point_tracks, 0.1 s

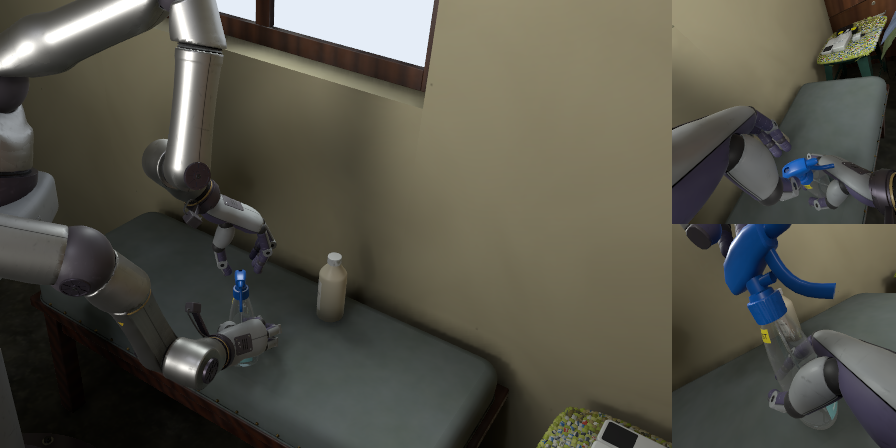R -199 209 1402, -31 2 95, 94 -12 31, 39, tips 22 38 136, 24 71 139, 6 116 138, -18 116 134. L -174 78 1280, -7 84 53, -93 13 -34, 39, tips 17 -25 136, 25 -80 138, 5 -81 138, -14 -81 134. Camera 989, 7 -84 -53
0: (248.1, 333.6, 1.288)
1: (222.1, 328.5, 1.392)
2: (250.8, 323.7, 1.411)
3: (0.022, 0.038, 0.136)
4: (0.024, 0.071, 0.139)
5: (0.006, 0.116, 0.138)
6: (-0.018, 0.116, 0.134)
10: (241.2, 209.9, 1.217)
11: (225.3, 267.7, 1.270)
12: (256.5, 262.9, 1.290)
13: (0.017, -0.025, 0.136)
14: (0.025, -0.080, 0.138)
15: (0.005, -0.081, 0.138)
16: (-0.014, -0.081, 0.134)

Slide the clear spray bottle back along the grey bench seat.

0: (248.0, 333.7, 1.288)
1: (225.8, 328.0, 1.395)
2: (247.2, 324.4, 1.408)
3: (0.023, 0.052, 0.133)
4: (0.023, 0.061, 0.137)
10: (240.5, 216.8, 1.224)
11: (224.2, 273.9, 1.278)
12: (257.0, 269.4, 1.297)
13: (0.017, -0.022, 0.136)
14: (0.025, -0.081, 0.138)
15: (0.005, -0.080, 0.138)
16: (-0.015, -0.082, 0.133)
